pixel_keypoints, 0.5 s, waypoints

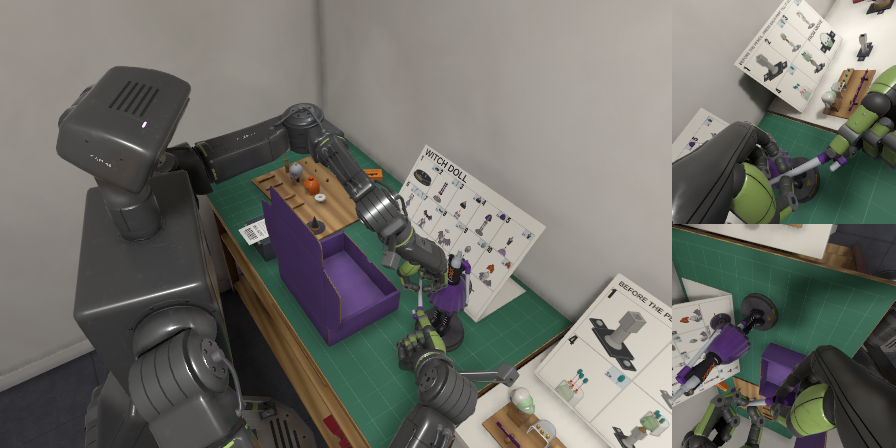R 161 182 832, -9 -68 73, 6 72 69, 0, tips 15 36 124, 16 58 125, 7 44 71, -10 40 63, -21 39 56. L 175 137 892, -2 76 65, -100 -4 1, 0, tips 18 -35 107, 20 -52 108, 7 -44 64, -10 -42 57, -22 -41 52. Base. Camera 954, -1 -74 -68

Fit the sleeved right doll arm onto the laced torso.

R599728500t501511496i502490496m500500494r500501494l500501496 L593535500578598500591598500t500506501i500494500m500500500r500500500l501501501 B500500500
